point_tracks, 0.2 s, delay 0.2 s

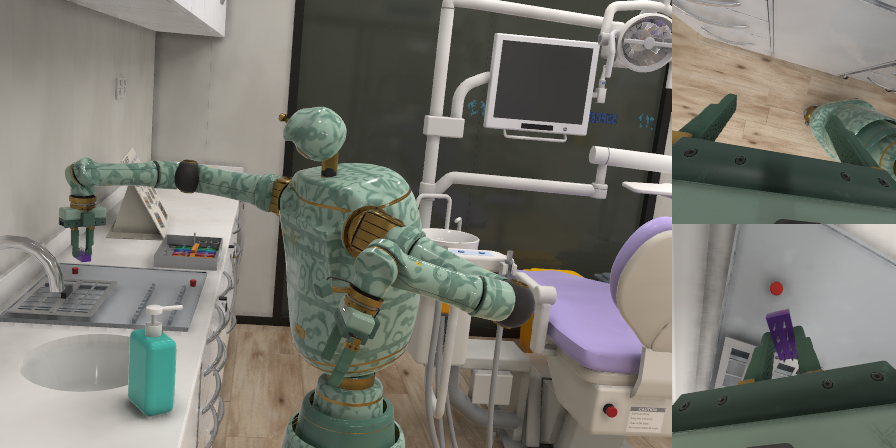R -681 74 1988, -8 98 20, 76 -6 64, 25. L -8 259 1359, -42 90 14, -12 -20 97, 110. Base. Camera 600, 9 -98 -19
0: (81.8, 206.7, 1.964)
1: (72.8, 251.3, 1.974)
2: (89.3, 249.8, 2.003)
10: (358.4, 306.7, 1.342)
11: (326.8, 351.4, 1.422)
12: (335.3, 379.1, 1.295)
base: (0.000, 0.000, 0.000)

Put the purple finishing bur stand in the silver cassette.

0: (104.2, 197.7, 2.048)
1: (100.5, 240.4, 2.064)
2: (106.7, 239.5, 2.079)
10: (358.4, 306.4, 1.343)
11: (326.8, 351.0, 1.422)
12: (335.3, 378.7, 1.296)
